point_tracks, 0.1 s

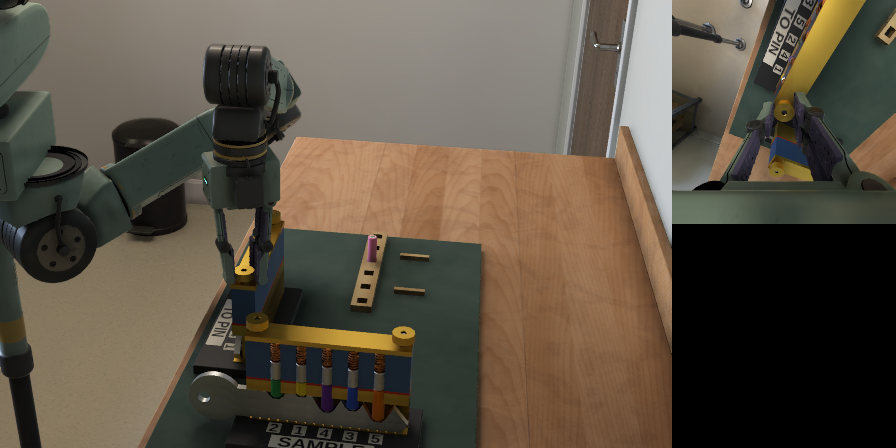R -115 52 1212, -2 90 44, 95 -13 30, 24. Base. Camera 744, 2 -90 -44
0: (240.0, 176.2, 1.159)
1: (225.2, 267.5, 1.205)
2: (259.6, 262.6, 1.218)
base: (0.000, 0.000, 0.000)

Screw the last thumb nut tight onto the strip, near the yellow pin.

0: (239.9, 176.2, 1.159)
1: (219.2, 268.4, 1.203)
2: (265.4, 261.8, 1.220)
